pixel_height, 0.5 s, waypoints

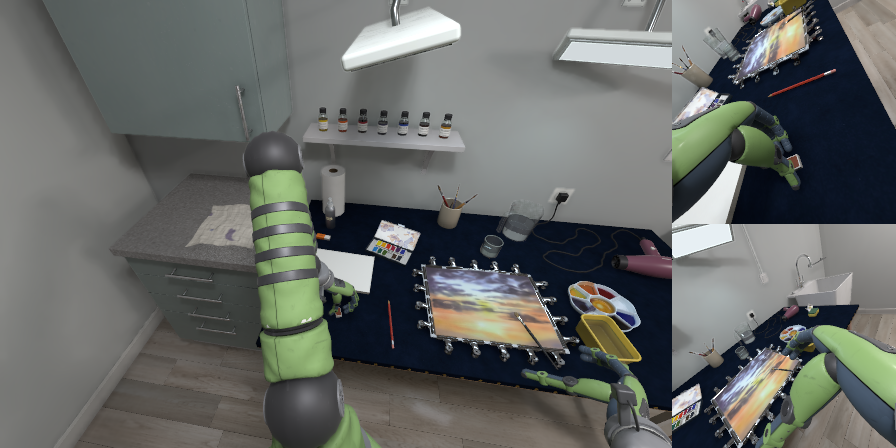R 428 556 247, -18 64 74, 97 -3 26, 118, tips 15 -28 141, 23 110 144, 6 110 144. L 9 836 551, -8 100 -2, -96 -8 -26, 35, tips 15 -15 147, 23 -65 143, 6 -66 143. Camera 852, 0 64 77, 100 0 0

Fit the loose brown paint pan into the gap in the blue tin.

R557363297500500500500 L337308018500500500480t500492500i500507500m500507500
